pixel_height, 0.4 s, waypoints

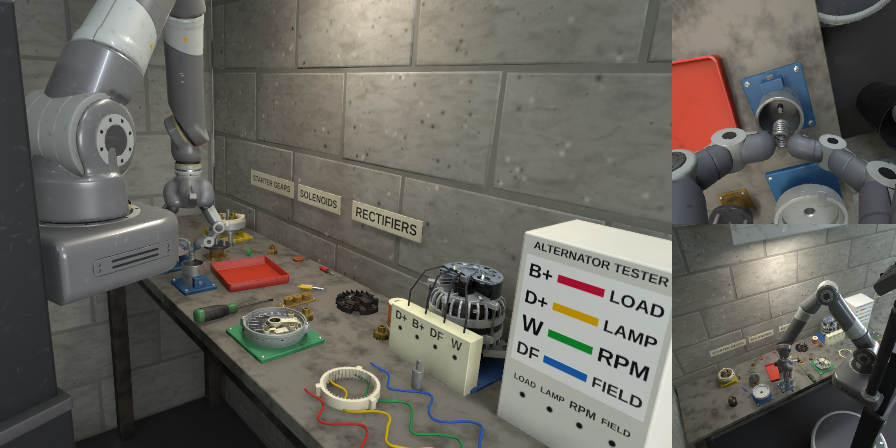R -331 373 1115, 0 100 0, -95 0 -32, 9, tips 0 -20 158, 30 103 172, 0 13 160, -30 103 172. Base. Camera 472, 1 26 97, 100 -5 0

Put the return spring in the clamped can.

R191257075500498500491t500503499i500500500m500495498r500500500 B500500500
